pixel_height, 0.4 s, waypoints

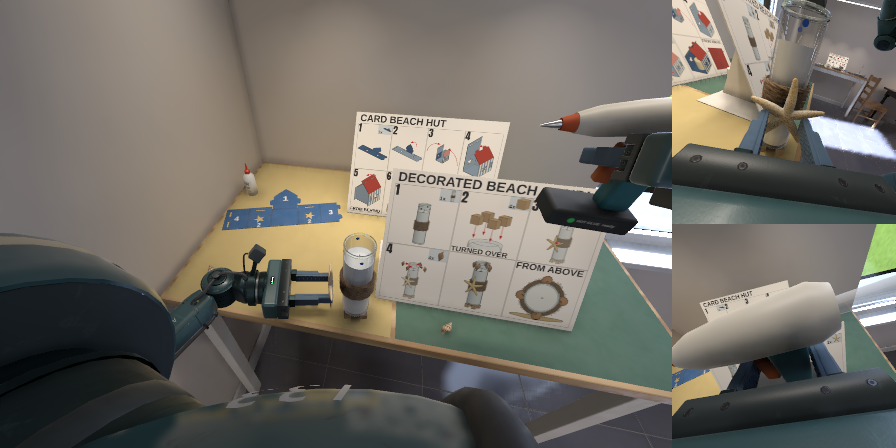R 362 174 307, 17 44 88, 98 0 -19, 55. L -19 470 310, 100 8 6, 6 -1 -100, 40. Base. Camera 566, 0 69 73, 100 0 0

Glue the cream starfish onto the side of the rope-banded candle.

R620157393501500500497 L332282104500500500495 B500500500
